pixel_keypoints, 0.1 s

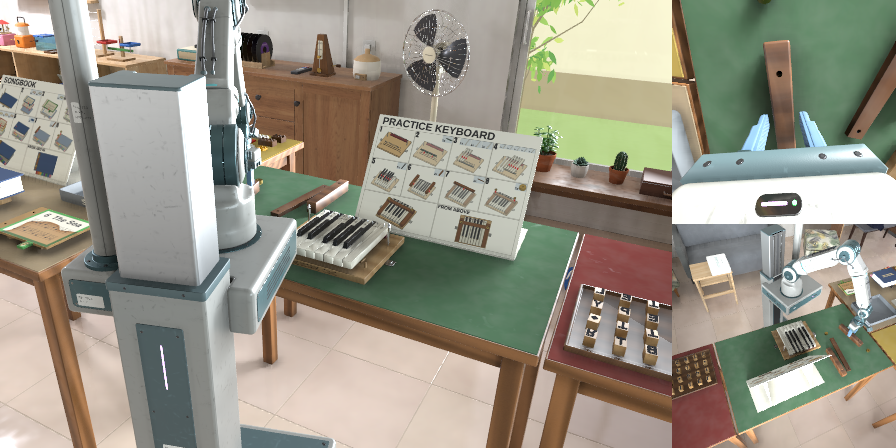R -269 -98 1612, -2 91 42, 96 13 -23, 44. Base. Camera 1431, 2 -90 -43

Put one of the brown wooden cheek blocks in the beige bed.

R403387500401446497408448503 B500500500
